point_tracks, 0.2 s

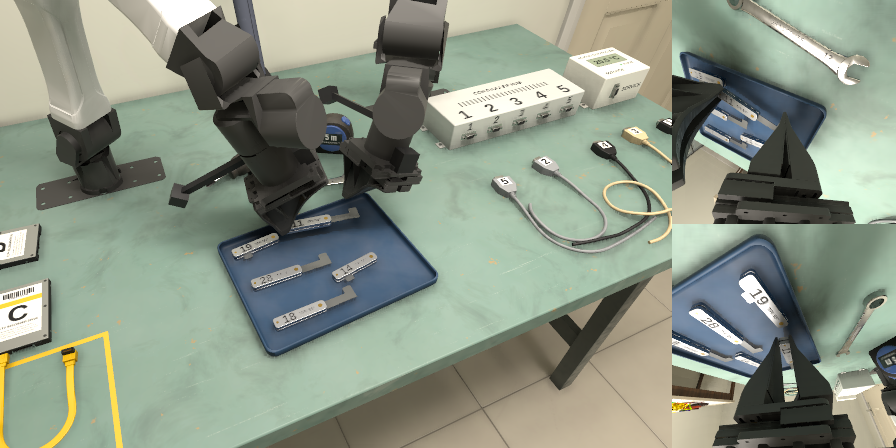R -78 1 673, 38 57 73, -28 -69 67, 14. L 16 -50 712, -28 81 51, 80 -9 59, 0. Camera 1363, 1 -71 -71
0: (234.8, 168.9, 0.585)
1: (282.3, 232.4, 0.661)
2: (277.6, 215.9, 0.684)
10: (371.6, 115.8, 0.651)
11: (351.0, 189.7, 0.718)
12: (340.5, 190.3, 0.707)

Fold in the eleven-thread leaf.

0: (233.8, 162.5, 0.578)
1: (282.0, 225.0, 0.657)
2: (278.6, 213.4, 0.673)
10: (372.4, 119.7, 0.656)
11: (352.0, 192.7, 0.723)
12: (341.6, 193.4, 0.711)
